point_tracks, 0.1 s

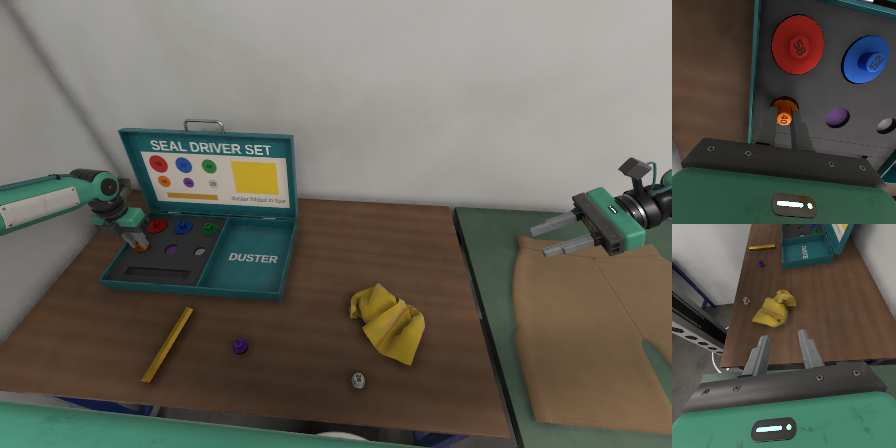R 392 31 546, -82 39 42, 0 -74 68, 40. L -551 53 811, 0 68 73, 100 6 -5, 19. Base. Head 5 47. Camera 683, 0 -68 -73
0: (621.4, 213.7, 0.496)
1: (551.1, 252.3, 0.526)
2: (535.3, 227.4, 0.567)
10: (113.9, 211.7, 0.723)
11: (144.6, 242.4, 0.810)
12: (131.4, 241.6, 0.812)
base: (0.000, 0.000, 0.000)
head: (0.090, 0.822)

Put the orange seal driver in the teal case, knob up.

0: (621.3, 213.7, 0.496)
1: (551.0, 252.3, 0.526)
2: (535.3, 227.4, 0.567)
10: (114.8, 213.0, 0.725)
11: (142.0, 243.4, 0.812)
12: (135.1, 242.9, 0.814)
head: (0.091, 0.823)
